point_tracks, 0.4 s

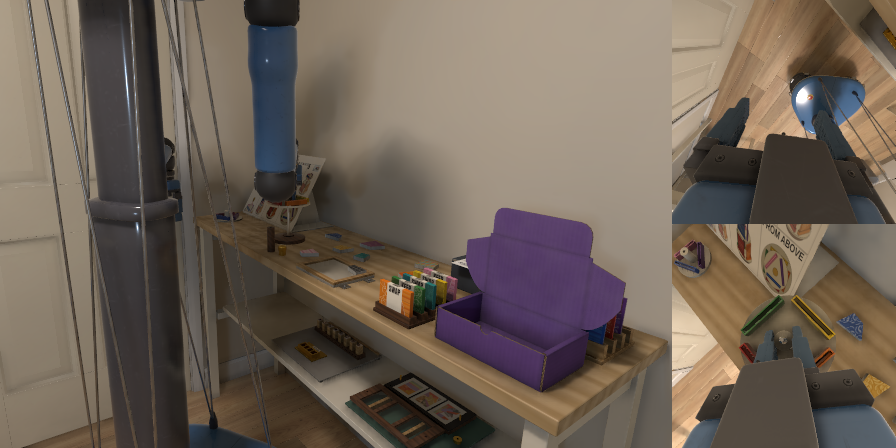R -161 -97 1486, -5 61 79, 100 1 6, 25. L -568 -28 1484, -2 97 24, 88 13 -46, 94. Base. Camera 1253, 2 -97 -23
0: (285.9, 168.8, 1.391)
1: (280.5, 194.0, 1.485)
2: (294.0, 194.2, 1.487)
10: (163.3, 179.2, 1.456)
11: (177.9, 216.8, 1.458)
12: (154.2, 212.7, 1.510)
base: (0.000, 0.000, 0.000)

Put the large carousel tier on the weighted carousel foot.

0: (286.0, 190.4, 1.407)
1: (284.4, 214.0, 1.501)
2: (290.3, 214.0, 1.503)
